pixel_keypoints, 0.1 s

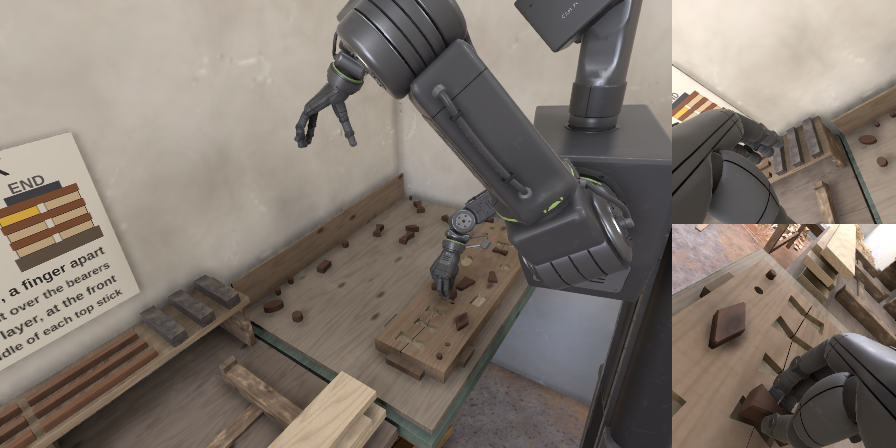R 318 191 1148, 12 87 47, -67 42 -61, 6, tips 13 31 104, 20 50 105, 6 50 105, -9 35 47, -18 35 43. L -13 -162 784, 12 87 47, 90 11 -42, 81, tips 13 10 103, 18 -89 104, 3 -90 105, -11 -90 102, -24 -88 86. Base. Camera 837, -11 -87 -47

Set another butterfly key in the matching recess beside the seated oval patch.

R612548504612599500610603505t502515494i499493497m499492496r500500500l500500500 L484279500 B500500500
